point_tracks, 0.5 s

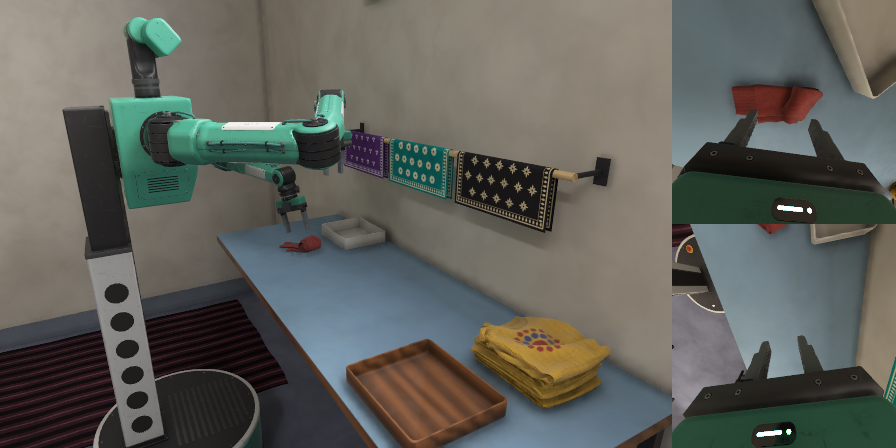R -8 -169 1397, 3 95 32, 89 -17 43, 40. L -150 17 1742, 24 96 18, 88 -13 -47, 76. Base. Camera 637, -3 -95 -31
0: (331.3, 130.6, 1.358)
1: (323.7, 170.5, 1.384)
2: (340.8, 168.2, 1.410)
10: (288.8, 197.7, 1.721)
11: (307.0, 225.8, 1.720)
12: (286.5, 228.8, 1.765)
base: (0.000, 0.000, 0.000)

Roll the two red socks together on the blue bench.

0: (331.3, 130.6, 1.358)
1: (323.8, 170.5, 1.384)
2: (340.9, 168.2, 1.409)
10: (301.7, 200.0, 1.693)
11: (313.9, 231.5, 1.717)
12: (288.8, 227.8, 1.746)
